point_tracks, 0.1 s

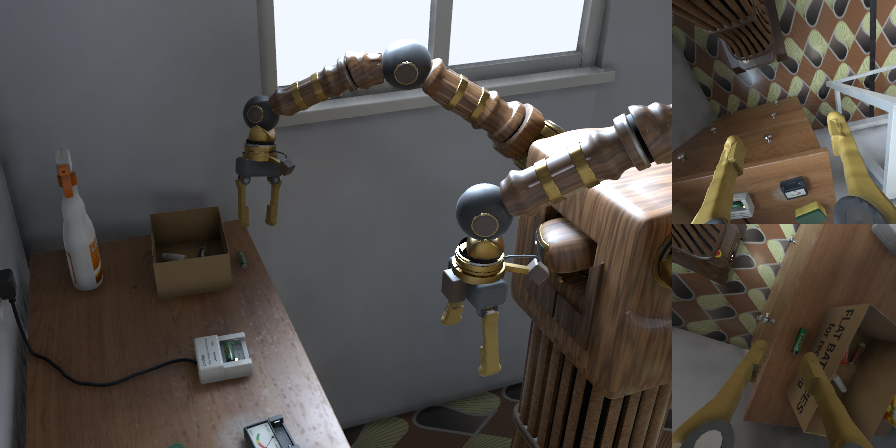R -158 -12 1487, -6 98 19, -87 4 -49, 42. L 189 165 1041, 0 86 51, 33 48 -81, 100. Camera 824, 0 -86 -51
0: (258.8, 158.0, 1.465)
1: (270.5, 216.6, 1.503)
2: (242.4, 217.9, 1.472)
10: (477.0, 269.3, 0.980)
11: (490.1, 366.8, 0.992)
12: (449.7, 315.0, 1.089)

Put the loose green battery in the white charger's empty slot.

0: (249.5, 166.5, 1.469)
1: (261.0, 225.7, 1.500)
2: (231.5, 225.7, 1.476)
10: (477.6, 269.7, 0.978)
11: (491.0, 367.4, 0.989)
12: (450.4, 315.8, 1.087)
